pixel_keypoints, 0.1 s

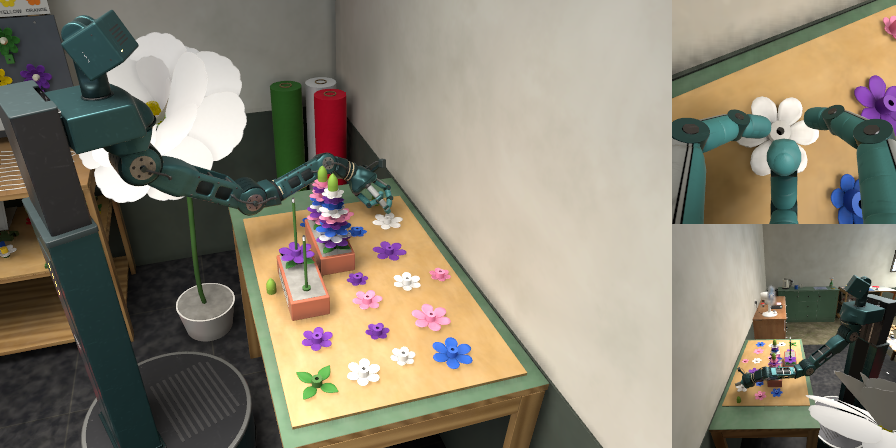R 154 -46 1752, 64 77 7, -63 57 -53, 32, tips 0 -22 144, 25 15 153, 19 -11 99. Base. Camera 1731, -1 -84 -55

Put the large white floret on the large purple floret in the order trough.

R524435501553471502542487500t500500500i500500501m500500500 B500500500
